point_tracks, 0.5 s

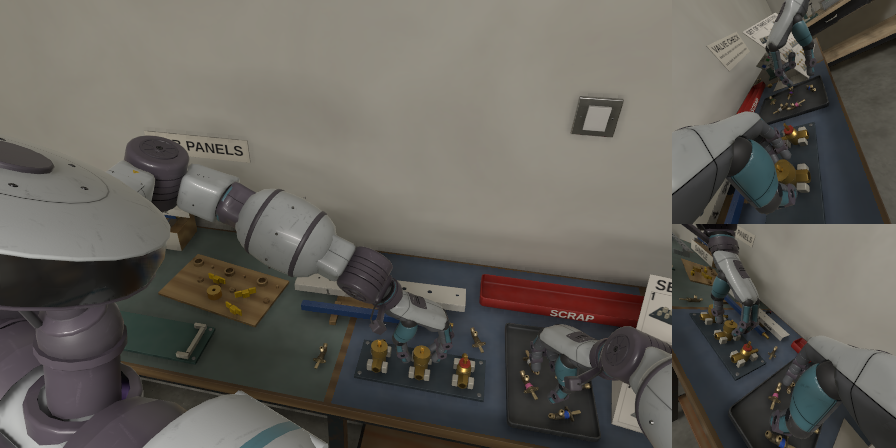R 397 294 1028, -5 75 66, -19 -66 73, 28, tips 21 24 153, 22 91 155, 9 54 93. L 177 270 1135, 3 81 59, -98 13 -13, 39, tips 21 -28 153, 34 -88 155, 9 -88 155. Base. Camera 954, -3 -81 -59
0: (565.7, 339.6, 0.949)
1: (550.6, 389.2, 1.011)
2: (538.7, 367.2, 1.046)
3: (0.021, 0.024, 0.153)
4: (0.022, 0.091, 0.155)
5: (0.009, 0.054, 0.093)
10: (423.6, 311.3, 1.064)
11: (406.0, 354.4, 1.131)
12: (433.2, 349.7, 1.139)
13: (0.021, -0.028, 0.153)
14: (0.034, -0.088, 0.155)
15: (0.009, -0.088, 0.155)
base: (0.000, 0.000, 0.000)

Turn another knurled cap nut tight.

0: (566.2, 340.0, 0.948)
1: (550.9, 389.5, 1.010)
2: (539.1, 367.7, 1.045)
3: (0.021, 0.025, 0.153)
5: (0.009, 0.055, 0.093)
10: (425.0, 311.9, 1.062)
11: (417.2, 363.0, 1.112)
12: (424.9, 342.2, 1.155)
